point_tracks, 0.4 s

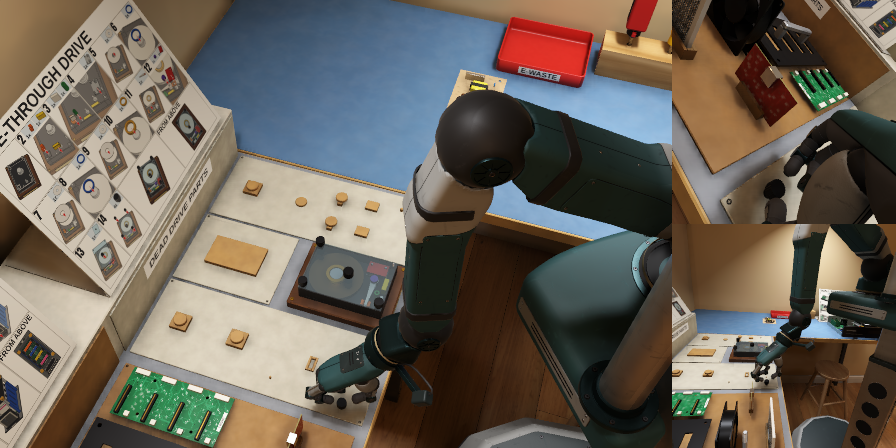R 11 278 1220, 0 62 79, -100 3 -2, 14, tips 17 26 106, 17 68 108, 6 43 74. Base. Camera 1145, 0 -62 -79
0: (342.4, 363.8, 1.125)
1: (352.9, 399.9, 1.220)
2: (330.9, 400.7, 1.219)
3: (0.017, 0.026, 0.106)
4: (0.017, 0.068, 0.108)
5: (0.006, 0.043, 0.074)
base: (0.000, 0.000, 0.000)

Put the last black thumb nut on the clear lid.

0: (340.7, 368.6, 1.137)
1: (351.3, 404.0, 1.231)
2: (329.3, 404.8, 1.231)
4: (0.017, 0.067, 0.108)
5: (0.006, 0.044, 0.073)
